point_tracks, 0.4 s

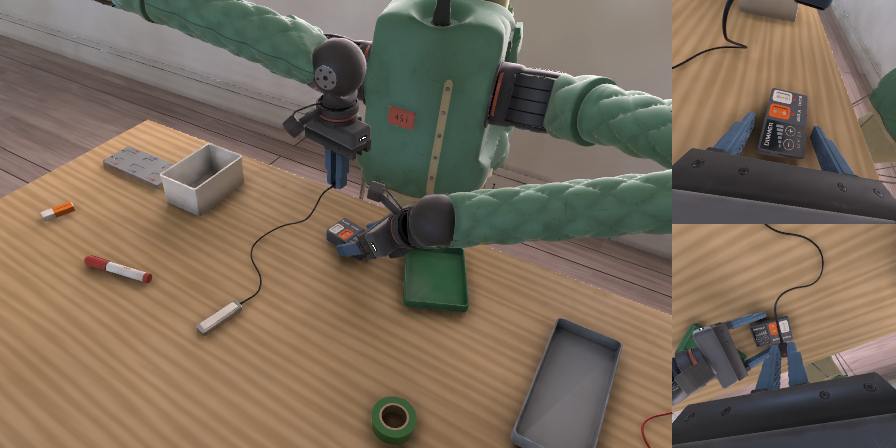R 2 -81 959, 0 77 64, -73 -44 52, 11. L 42 28 1018, -56 15 81, 68 -46 56, 78. Camera 1541, 1 -77 -64
0: (336.5, 117.9, 0.882)
1: (342.4, 181.2, 0.951)
2: (329.8, 174.4, 0.967)
10: (398.9, 228.8, 0.921)
11: (373.8, 225.9, 1.046)
12: (339.9, 250.5, 0.991)

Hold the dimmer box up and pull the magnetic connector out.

0: (342.5, 119.5, 0.880)
1: (345.4, 181.9, 0.951)
2: (337.5, 177.3, 0.962)
10: (423.2, 225.7, 0.876)
11: (394.5, 222.9, 1.002)
12: (358.4, 249.5, 0.944)
